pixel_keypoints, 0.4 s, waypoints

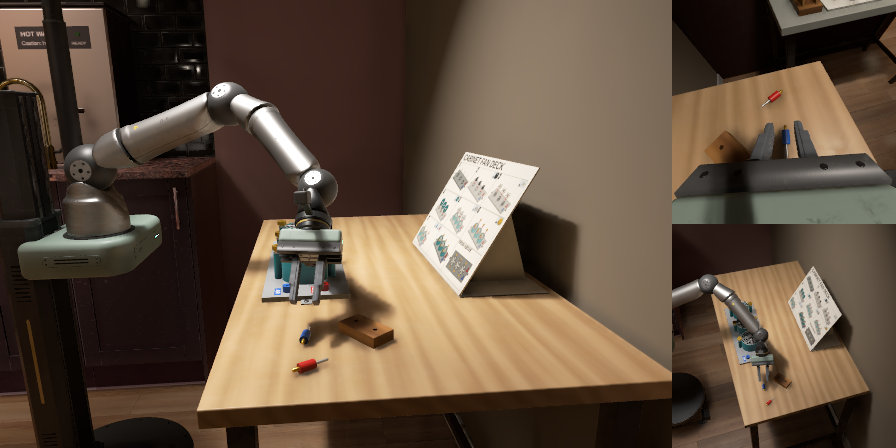R -52 123 782, -8 86 -51, -99 -2 12, 28. Camera 374, -2 -97 -23

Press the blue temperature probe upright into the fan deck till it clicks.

R476526502482619502454618502
